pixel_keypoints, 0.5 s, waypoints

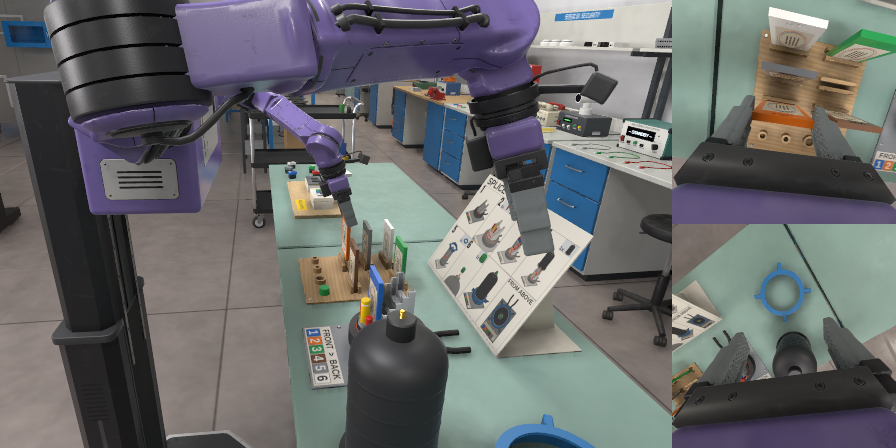R 219 0 515, 31 91 28, -22 36 -91, 94. L 33 -21 1211, 30 86 41, 16 38 -91, 71. Base. Camera 583, 2 -93 -38

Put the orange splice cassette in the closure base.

R670346499 L502366435520440439513427436 B500500500
